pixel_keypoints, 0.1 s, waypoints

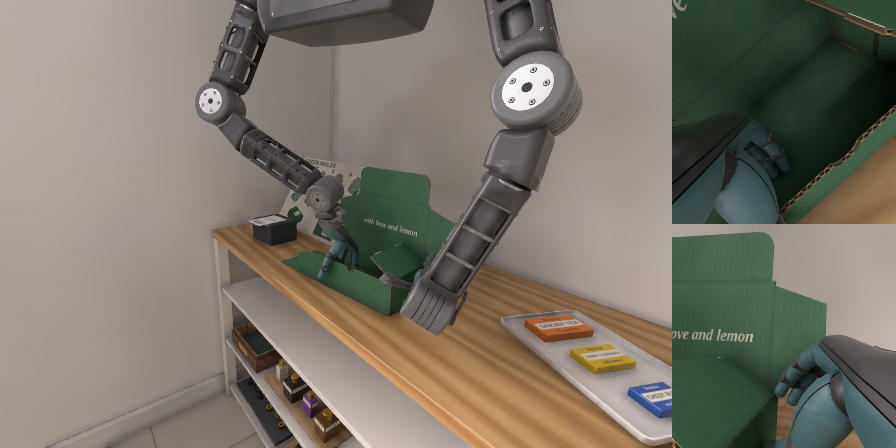R 204 120 775, -4 33 94, 65 -71 27, 43, tips 13 17 124, 24 75 125, 6 75 126, -10 40 66. L 2 136 863, -30 95 6, -74 -19 -64, 67, tips 15 3 124, 22 -78 124, 6 -81 124, -10 -41 65. Base. Camera 1185, 3 -96 -29

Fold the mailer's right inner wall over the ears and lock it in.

R595556499573592497586552502t512490501i500499500m500499500r500500500 L511518503482580499509585504t501497501i502490501m500494501r500500499 B500500500
